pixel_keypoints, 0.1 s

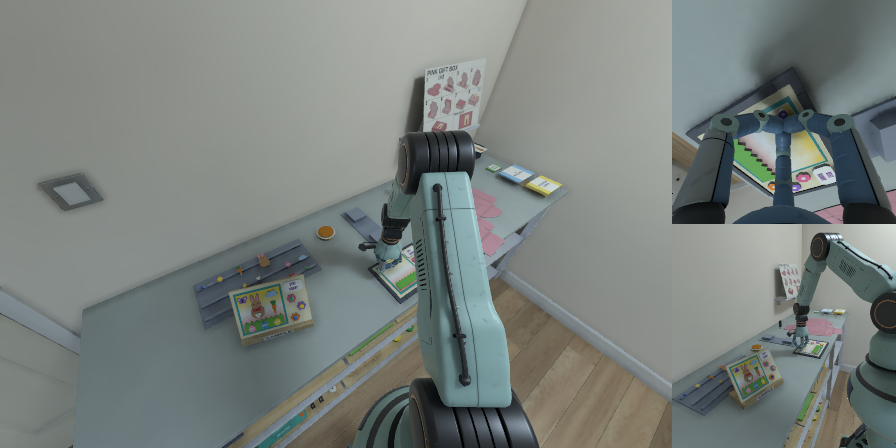R 178 159 923, 0 73 68, 45 -61 65, 0, tips 0 -8 133, 6 3 134, -7 3 134. Base. Camera 769, 0 -73 -68

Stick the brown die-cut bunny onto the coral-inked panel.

R549526490543566484547554498t500485501i513508499m488508499 B500500500
